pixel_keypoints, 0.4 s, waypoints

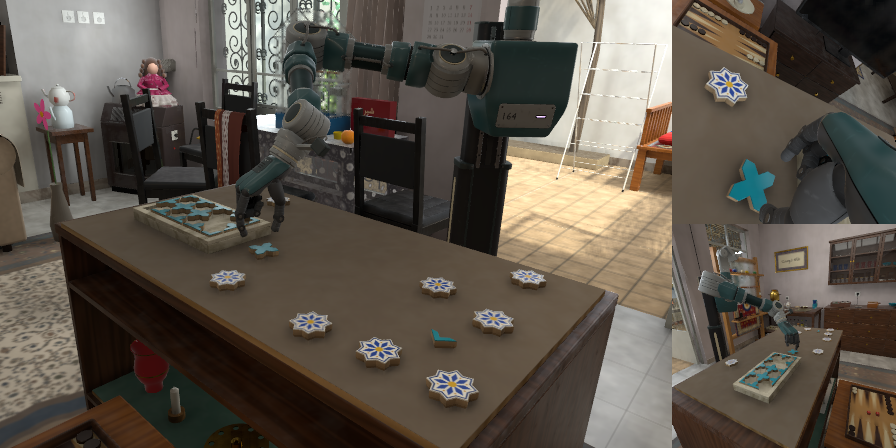R -149 7 997, -3 94 34, -88 13 -46, 31, tips 15 15 124, 15 79 126, 6 43 74, -10 40 66, -21 39 59. Base. Camera 1229, 3 -94 -33

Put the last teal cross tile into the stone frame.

R425429499440515501413523497t500502501i500498500m500500500l501500500 B500500500
